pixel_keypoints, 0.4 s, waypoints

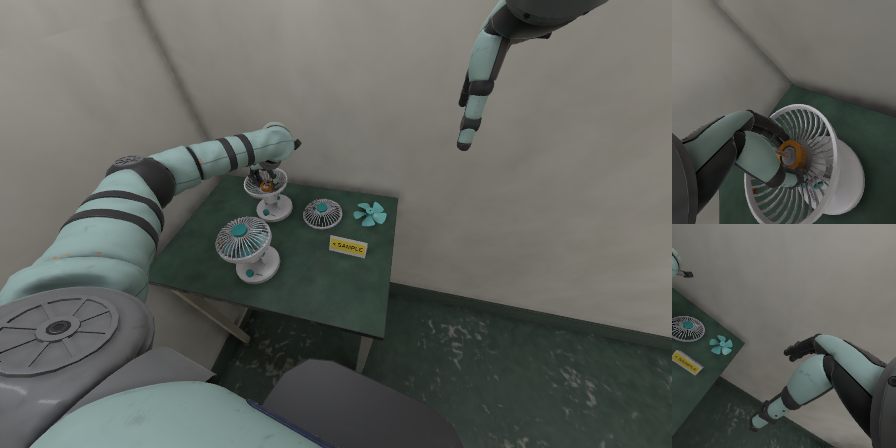R 145 -118 255, 3 64 77, 37 -72 58, 81, tips 13 -10 103, 18 89 104, 3 90 105. L -218 -127 738, 5 63 77, 91 29 -29, 44, tips 13 -11 105, 17 -67 105, 3 -67 105. Base. Camera 594, -4 -64 -77

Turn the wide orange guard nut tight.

R698112496627374498632311498 L420390499441443500421436496t500501500i500500500m500500500 B500500500
